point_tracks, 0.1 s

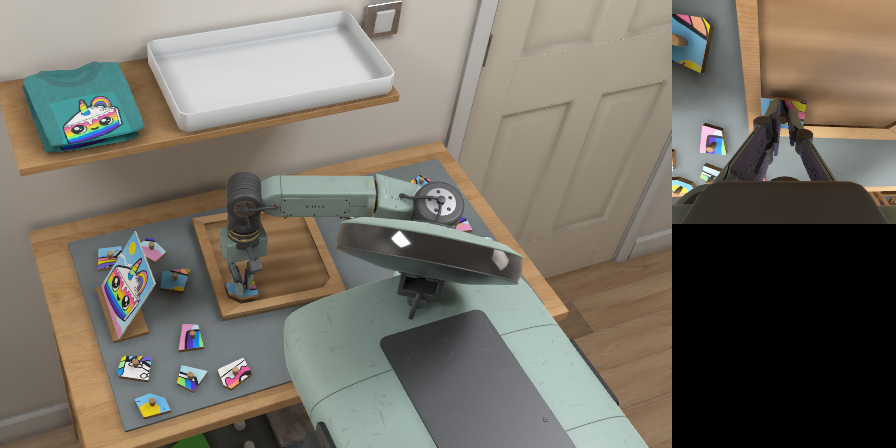R -192 119 1834, -9 70 71, 93 -20 31, 9. Base. Camera 1463, 9 -70 -71
0: (242.7, 241.1, 1.749)
1: (235.1, 282.6, 1.829)
2: (248.8, 279.4, 1.838)
base: (0.000, 0.000, 0.000)

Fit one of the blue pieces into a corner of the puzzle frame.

0: (242.8, 241.4, 1.749)
1: (235.8, 282.7, 1.830)
2: (248.2, 279.8, 1.839)
